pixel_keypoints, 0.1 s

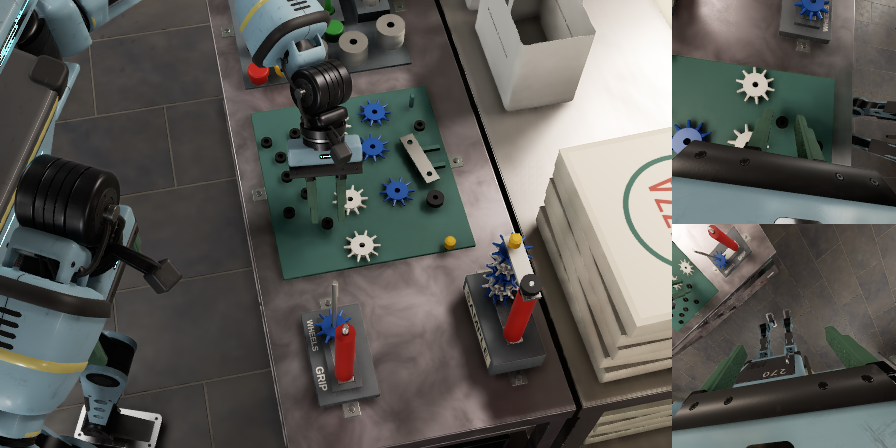R -236 86 1034, 0 51 86, -21 84 -50, 110. L -13 -17 1530, 4 89 44, -100 8 -6, 31. Base. Camera 1334, 0 -52 -86

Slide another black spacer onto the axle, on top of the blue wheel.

R255536500 L488383505477489505506487505 B500500500
